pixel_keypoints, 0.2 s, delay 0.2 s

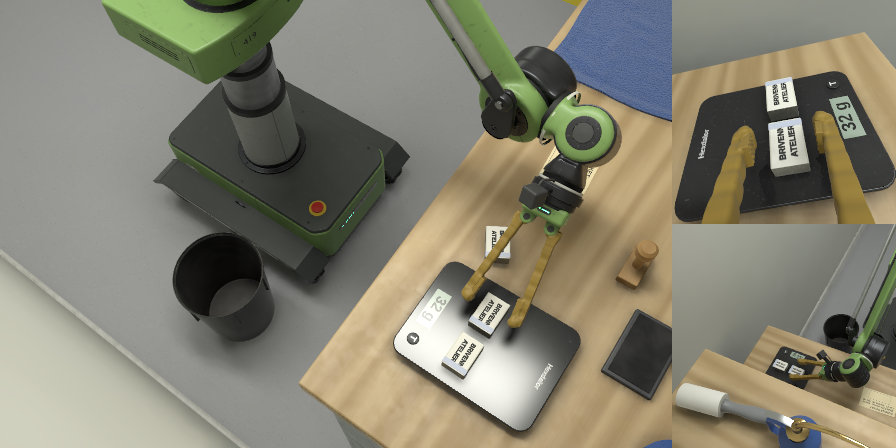R 219 110 942, -43 88 23, -80 -48 35, 56. Camera 966, -11 -46 -88

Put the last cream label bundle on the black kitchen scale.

R732428511713561511665522510
